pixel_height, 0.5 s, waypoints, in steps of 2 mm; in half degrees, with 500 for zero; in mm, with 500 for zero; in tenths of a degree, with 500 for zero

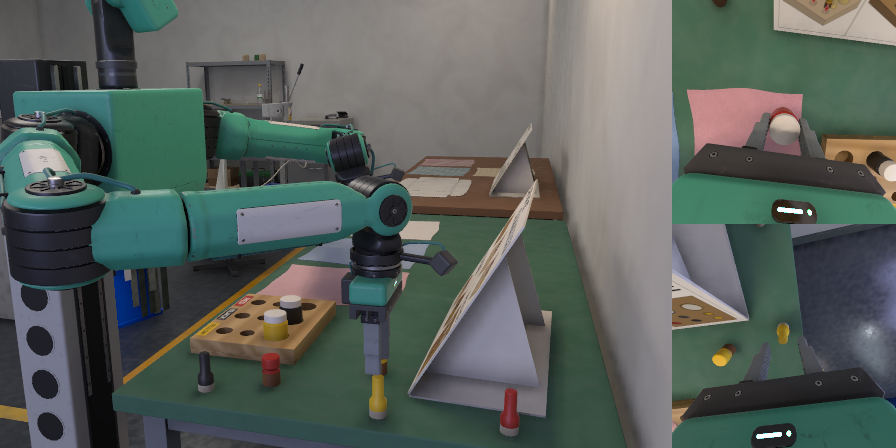R 51 362 789, 1 100 0, -28 0 -96, 40. L 71 342 1265, 24 97 -10, -41 0 -91, 41. Base. Camera 1250, 0 22 98, 100 2 0

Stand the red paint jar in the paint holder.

R376356444 L313268449500488499495 B500500500
